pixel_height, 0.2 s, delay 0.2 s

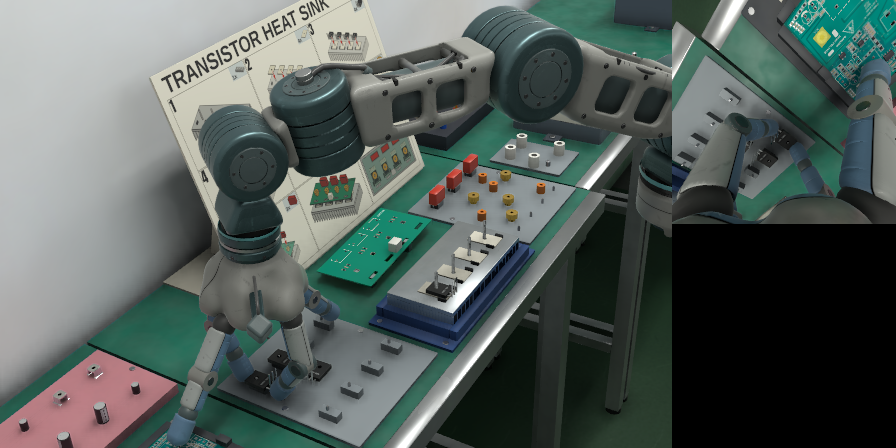R -119 634 756, -4 100 0, -80 -3 60, 29, tips 0 -23 158, 120 0 142, 0 24 158, -120 0 142. Camera 659, -3 51 86, 100 6 0

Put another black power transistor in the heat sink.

R261366036500500500484t500506498i491500506m500490496r509500506
